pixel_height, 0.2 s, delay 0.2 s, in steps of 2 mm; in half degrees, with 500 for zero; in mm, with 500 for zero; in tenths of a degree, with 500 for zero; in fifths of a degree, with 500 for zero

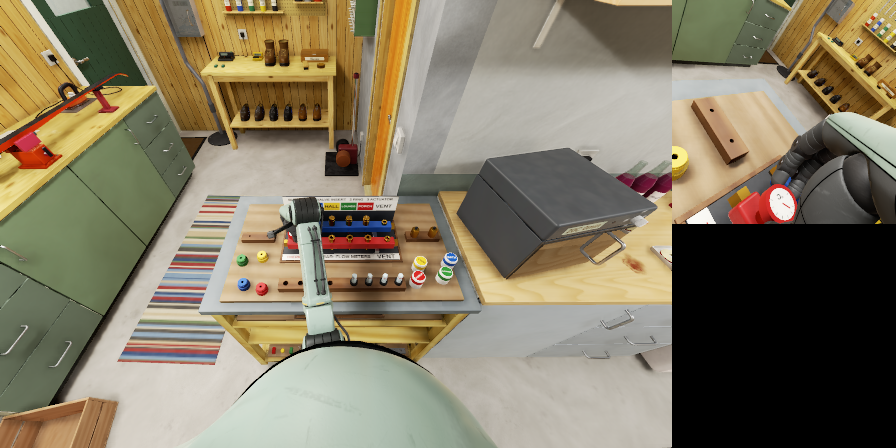R -151 678 548, -1 100 4, -43 -4 90, 33, tips 19 29 148, 31 82 149, 8 81 150, -13 52 68. Base. Head 7 49. Camera 1680, 0 75 66, 100 0 0

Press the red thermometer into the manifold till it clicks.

R293233499500500500484t501518496i499494499m500491496r500499501 B500500500 E500500
